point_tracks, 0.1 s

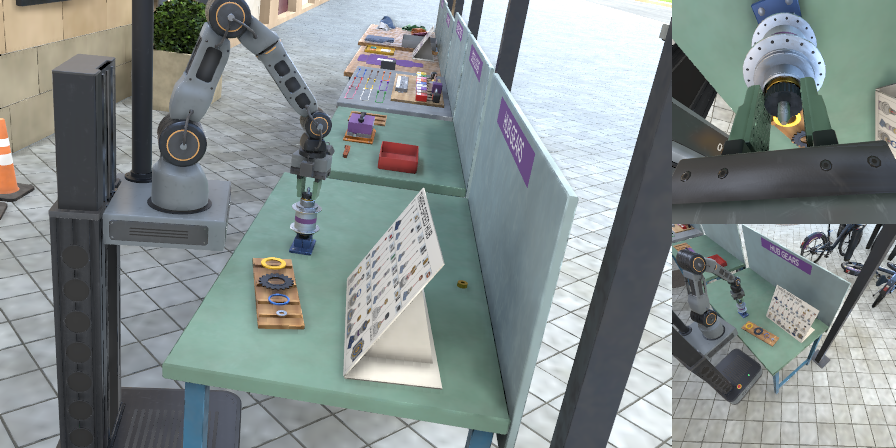R -73 -83 1809, -11 92 37, 96 20 -19, 30. Base. Camera 1617, 11 -92 -37
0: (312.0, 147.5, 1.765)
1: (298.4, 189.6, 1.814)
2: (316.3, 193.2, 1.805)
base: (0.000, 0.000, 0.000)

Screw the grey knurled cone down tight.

0: (312.0, 147.5, 1.765)
1: (303.8, 190.6, 1.812)
2: (310.9, 192.2, 1.807)
